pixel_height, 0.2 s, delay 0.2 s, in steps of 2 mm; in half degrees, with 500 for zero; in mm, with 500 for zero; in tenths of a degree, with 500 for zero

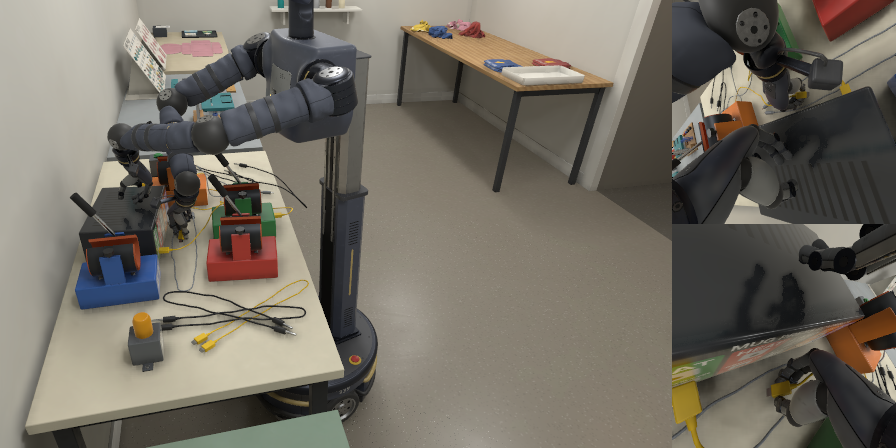R -459 891 1367, 17 98 -8, -68 17 71, 9, tips 13 37 123, 24 63 125, 6 59 123, -10 42 58, -22 41 52. L -600 747 1346, -58 82 0, -67 -47 -57, 28, tips 15 -25 124, 24 -68 126, 6 -68 125, -10 -40 66, -22 -39 60. Base. Camera 1711, 2 52 85, 100 -4 0

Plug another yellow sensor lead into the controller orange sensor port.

R182232414500500500491t503512496i498491497m500498499r499501498l500501499 L128196482500500500501t500500500i500500500m500499501r500500500l500500500 B500500500
